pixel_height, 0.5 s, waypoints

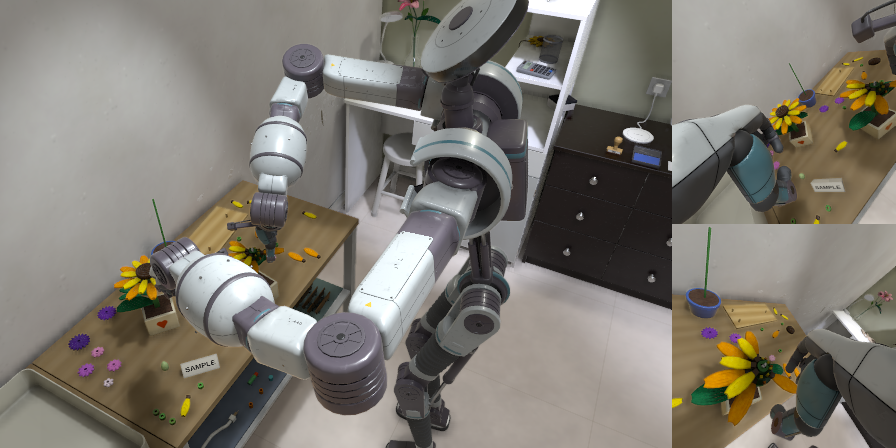R -193 1049 1136, 4 100 -4, -14 5 99, 39, tips 22 17 145, 22 99 147, 9 54 92. L -378 968 867, 0 100 0, 68 0 -74, 14, tips 24 -34 133, 26 -82 135, 9 -54 93. Base. Camera 1271, 0 64 77, 100 0 0

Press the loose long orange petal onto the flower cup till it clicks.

R263251227493500502501t500500500i500499499m500500500 L178300303t500500500i500500500m500500500 B500500500
